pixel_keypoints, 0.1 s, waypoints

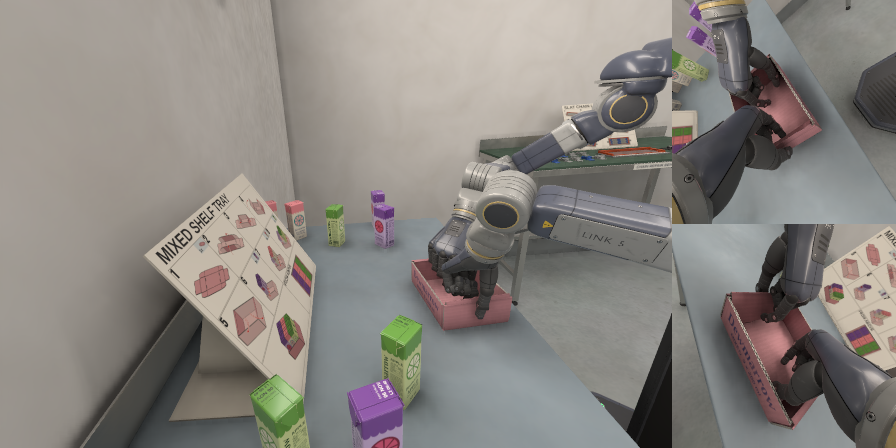R 261 128 702, 7 93 36, -75 29 -59, 18, tips 15 24 124, 15 70 125, 7 43 74, -10 40 66, -21 39 60. L 259 158 578, 10 99 13, 10 12 -99, 1, tips 15 -43 123, 14 -74 125, 6 -44 66, -10 -42 59, -21 -41 53. Base. Camera 1293, -7 -93 -37

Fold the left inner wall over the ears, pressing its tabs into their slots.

R620520510621587513611599508t501496501i500498500m500500500r500500500l500500500 L636532506641631510637626500t500499500i500501500m500500500r500500501l500500500 B500500500
